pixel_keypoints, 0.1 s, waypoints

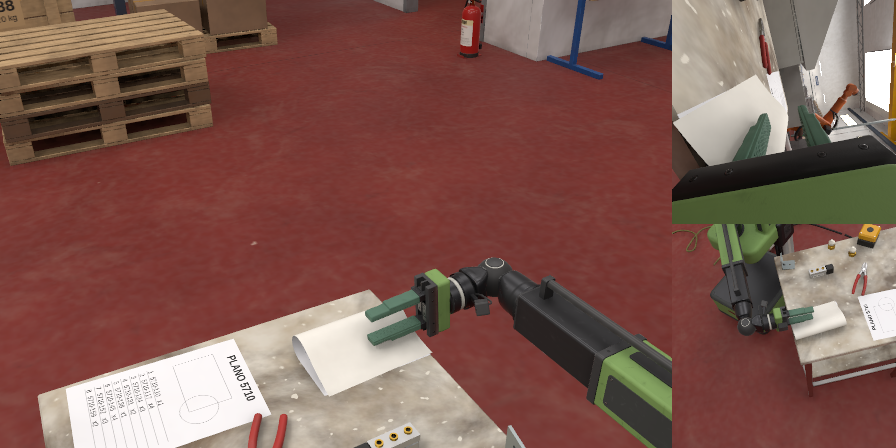R 68 179 1192, -89 31 -33, -10 -85 -53, 43. Camera 1611, -3 -86 -50

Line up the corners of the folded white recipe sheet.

R593612502538671500534624503
